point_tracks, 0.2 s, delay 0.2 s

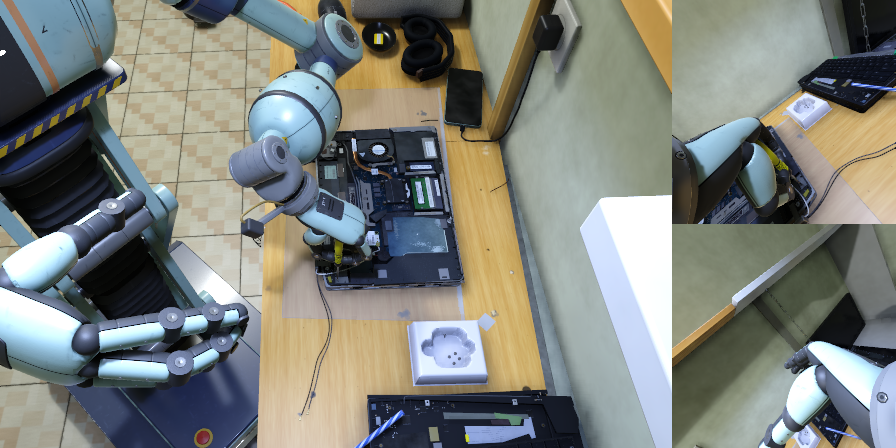R -107 24 368, 68 -37 63, 67 67 -33, 96, tips 15 -12 123, 21 106 124, 4 106 125, -13 107 122. L 7 58 847, 2 59 80, -99 -10 9, 1, tips 17 -34 106, 19 -55 108, 6 -45 62, -10 -43 55. Camera 814, 1 -55 -84
0: (-19.2, 350.0, 0.293)
1: (129.0, 202.3, 0.388)
2: (227.1, 321.4, 0.349)
3: (0.015, -0.012, 0.123)
4: (0.021, 0.106, 0.124)
5: (0.004, 0.106, 0.125)
6: (-0.013, 0.107, 0.122)
10: (338.3, 213.0, 0.750)
11: (332.6, 259.6, 0.848)
12: (346.0, 261.0, 0.846)
13: (0.017, -0.034, 0.106)
14: (0.019, -0.055, 0.108)
15: (0.006, -0.045, 0.062)
16: (-0.010, -0.043, 0.055)

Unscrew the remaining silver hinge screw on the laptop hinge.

0: (-17.8, 347.9, 0.293)
1: (129.8, 201.0, 0.388)
2: (227.9, 319.6, 0.350)
10: (329.1, 200.4, 0.768)
11: (330.1, 255.7, 0.855)
12: (342.9, 256.3, 0.852)
16: (-0.010, -0.043, 0.056)
